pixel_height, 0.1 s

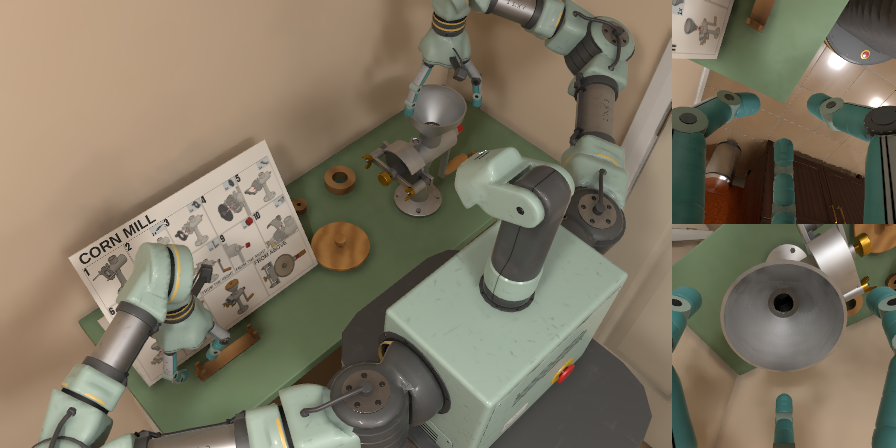R 199 911 1039, -1 100 0, -95 -1 31, 138, tips 0 -77 147, 67 39 147, -67 39 147. L -230 1018 525, 1 100 -1, 98 -1 18, 45, tips 0 30 146, 26 -15 147, -26 -15 147. Base. Camera 1227, 0 79 62, 100 0 0

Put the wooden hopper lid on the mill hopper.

R437090316500500500499t500500500i500500500m501499500 L192354210500500500501t500500500i500500500m501500500 B489518472
